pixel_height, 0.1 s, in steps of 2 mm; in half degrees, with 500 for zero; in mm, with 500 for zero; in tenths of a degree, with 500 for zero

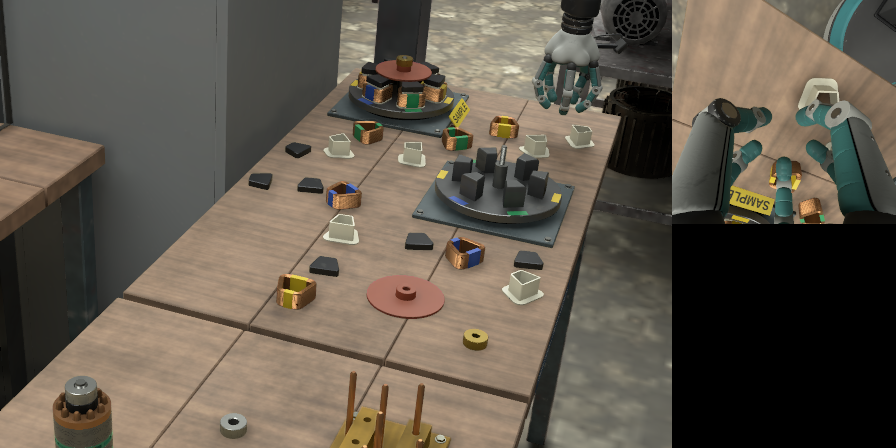R 507 780 2020, 0 100 0, -71 0 -70, 52, tips 0 -34 146, 32 -10 146, 20 27 146, -20 27 146, -32 -10 146. Base. Camera 1707, 3 47 88, 100 -6 0

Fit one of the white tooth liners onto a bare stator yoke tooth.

R581111461500503500501t500500499i500500500m500500500r500500500l500500500 B500500500
